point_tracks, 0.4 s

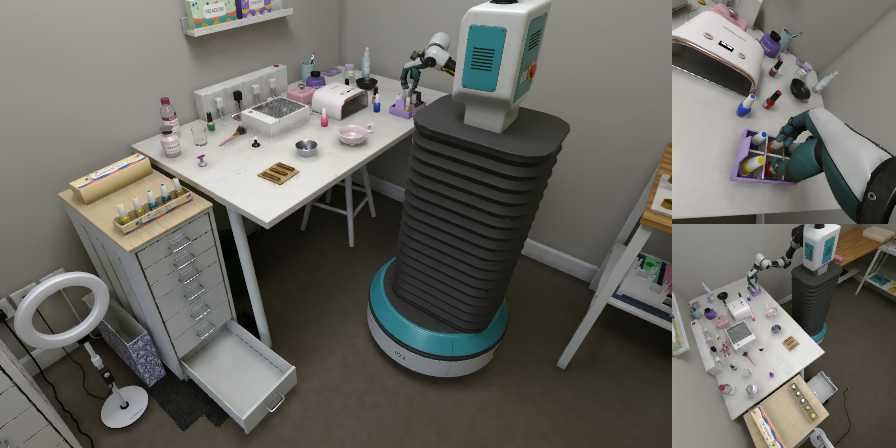R 306 -568 1691, -3 76 65, -56 -56 62, 24, tips 15 28 124, 24 66 125, 7 66 125, -10 40 66, -22 39 60. Base. Camera 1456, 1 -78 -62
0: (412.8, 57.3, 1.612)
1: (411.8, 88.6, 1.677)
2: (404.9, 85.0, 1.704)
3: (0.015, 0.028, 0.124)
4: (0.024, 0.066, 0.125)
5: (0.007, 0.066, 0.125)
6: (-0.010, 0.040, 0.066)
7: (-0.022, 0.039, 0.060)
base: (0.000, 0.000, 0.000)

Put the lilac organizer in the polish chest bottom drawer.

0: (411.6, 55.7, 1.629)
1: (412.3, 86.6, 1.693)
2: (403.4, 84.1, 1.714)
5: (0.007, 0.067, 0.125)
7: (-0.021, 0.039, 0.060)
base: (0.000, 0.000, -0.001)
